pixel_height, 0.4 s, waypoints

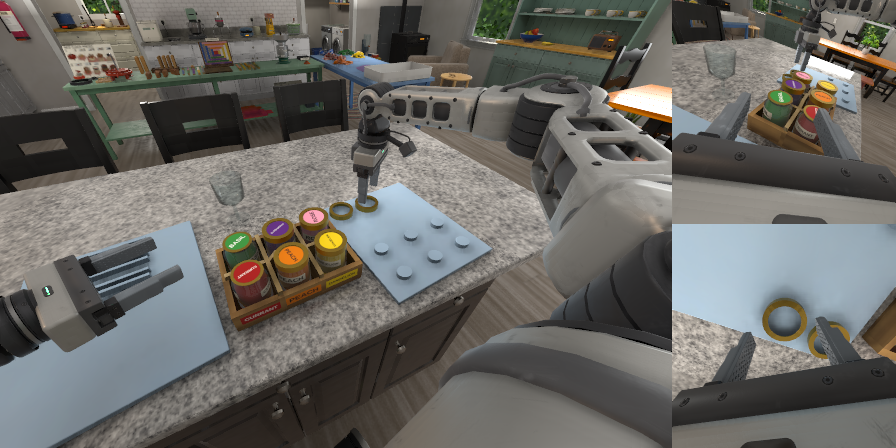R 81 364 541, 0 100 0, -43 0 -90, 74. L -258 286 243, 63 14 76, 77 0 -64, 77. Base. Head -35 42. Camera 425, 0 66 75, 100 0 0

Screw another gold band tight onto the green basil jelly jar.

R366200024500500500500 L157259139 B500500500
